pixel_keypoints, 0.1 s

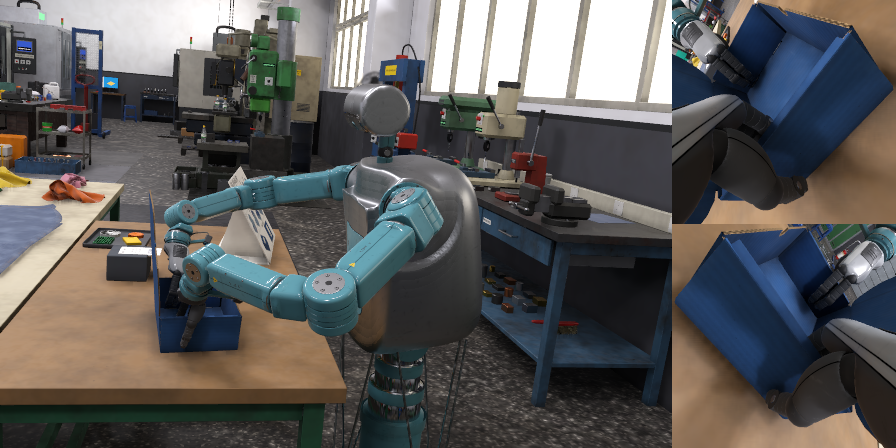R -410 189 1613, -28 95 12, 32 22 -92, 8, tips 16 39 122, 21 62 125, 4 62 125. L -327 245 1384, -28 95 13, 30 22 -93, 23, tips 15 -28 124, 21 -66 125, 4 -65 125. Base. Camera 577, 9 -98 -20

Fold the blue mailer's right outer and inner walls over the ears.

R348543500336609498337612502t503512496i499489496m500493497 L362557491349643489347631494t500501500i500500500m500499501 B500500500
